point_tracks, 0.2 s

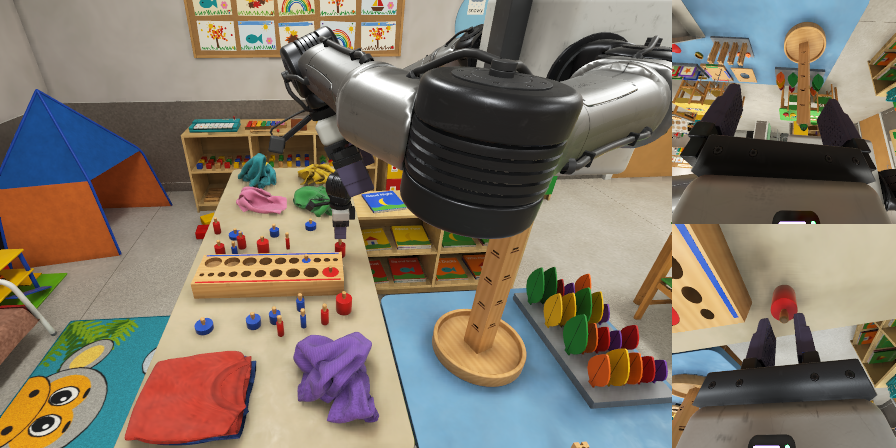R 14 29 1239, 0 86 51, -4 -51 86, 26. L 39 -83 582, 40 80 44, 10 -51 85, 94. Base. Camera 754, 0 -86 -51
0: (339.3, 199.8, 1.178)
1: (339.5, 235.2, 1.219)
2: (338.8, 228.0, 1.258)
10: (328.7, 98.7, 0.530)
11: (360.9, 157.7, 0.631)
12: (358.0, 186.0, 0.534)
base: (0.000, 0.000, 0.000)

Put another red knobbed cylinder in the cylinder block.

0: (339.3, 202.1, 1.182)
1: (339.4, 237.2, 1.223)
2: (338.8, 230.0, 1.262)
10: (328.8, 98.6, 0.530)
11: (361.0, 157.6, 0.631)
12: (358.1, 185.9, 0.534)
